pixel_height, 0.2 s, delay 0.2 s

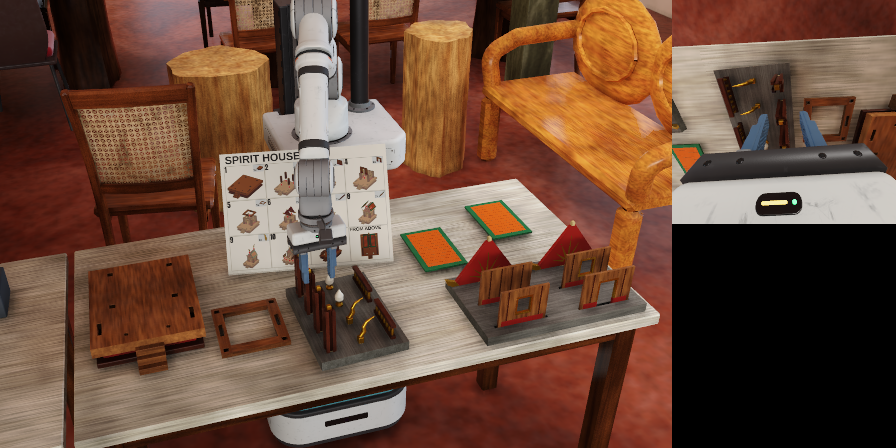R -54 905 1284, 0 100 0, -95 0 -32, 44. Base. Camera 1105, -1 52 85, 100 2 0

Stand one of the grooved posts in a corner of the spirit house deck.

R329290173499500500500 B500500500
